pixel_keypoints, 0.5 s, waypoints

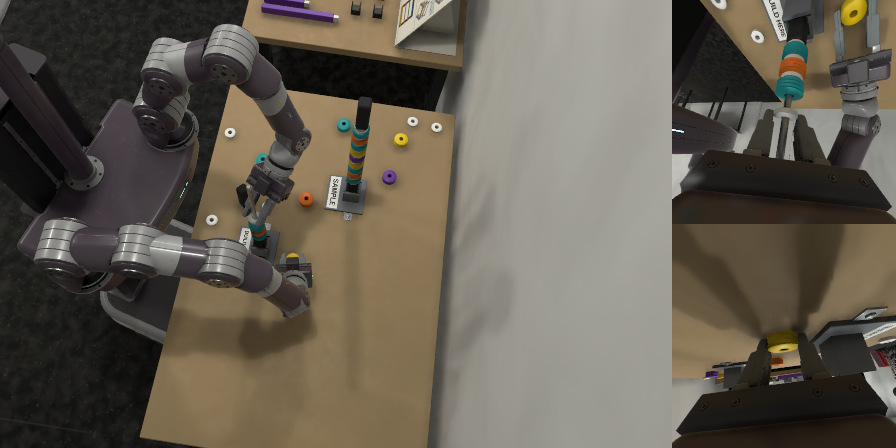R -117 96 1630, -8 -38 92, -100 4 -7, 39. L -195 -20 1441, -45 79 41, 81 55 -18, 30. Base. Camera 1568, 4 -38 -93

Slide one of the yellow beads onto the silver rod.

R457581492465549492447550493 L438430514431504512407479516 B500500500
